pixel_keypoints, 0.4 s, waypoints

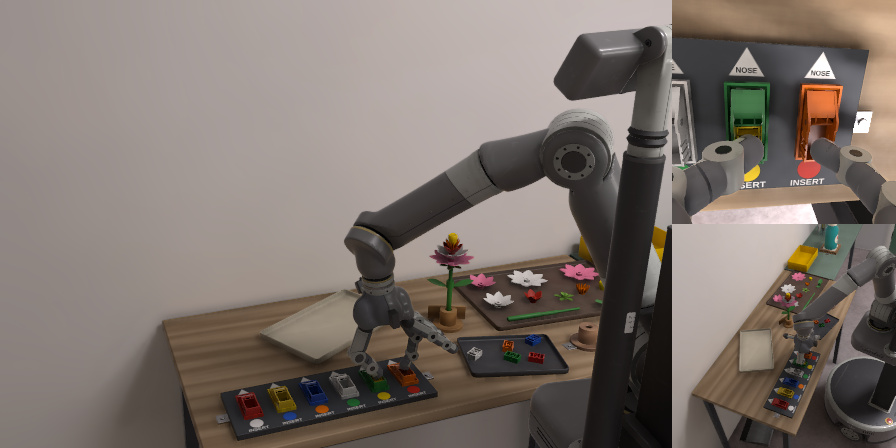R 105 277 1482, 14 90 41, 93 -26 27, 36, tips 0 -28 173, 30 124 157, 0 32 178, -30 125 157. Camera 845, 0 -93 -36

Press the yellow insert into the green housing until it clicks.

R545634501542716503565704501t500499504i500500500m500495500r500500500
